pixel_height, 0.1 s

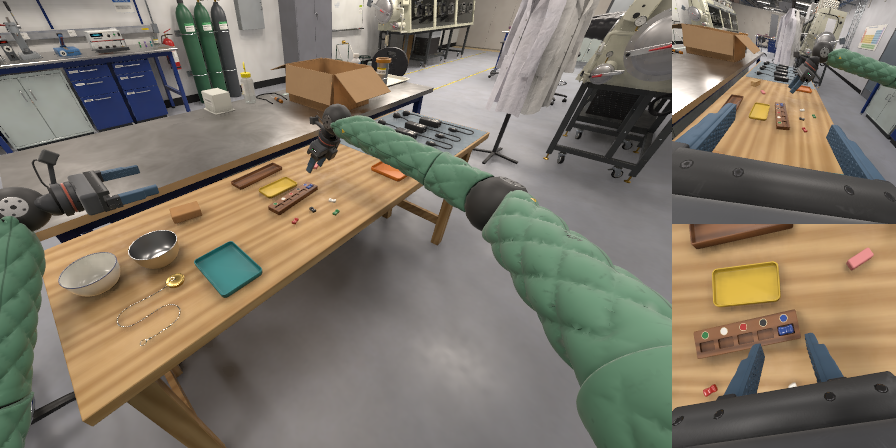R -74 470 895, -37 88 28, 59 0 81, 50. L -457 336 569, 68 10 72, 72 4 -69, 110. Camera 587, 0 64 77, 100 0 0

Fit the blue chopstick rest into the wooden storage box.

done
